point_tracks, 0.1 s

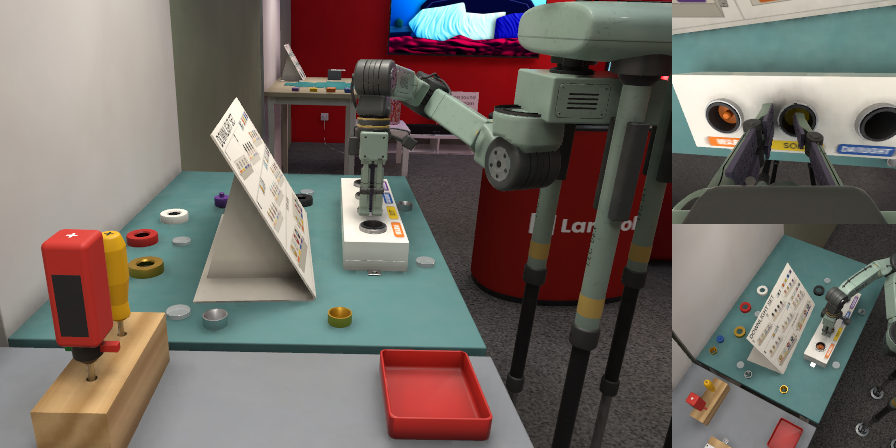R 69 -39 1100, -3 97 26, 0 -26 97, 27. Base. Camera 413, 3 -94 -34
0: (371.7, 143.6, 1.069)
1: (369.9, 206.2, 1.077)
2: (368.4, 201.0, 1.122)
base: (0.000, 0.000, 0.000)

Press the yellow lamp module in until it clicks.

0: (371.3, 148.6, 1.073)
1: (369.7, 211.0, 1.080)
2: (368.2, 205.7, 1.126)
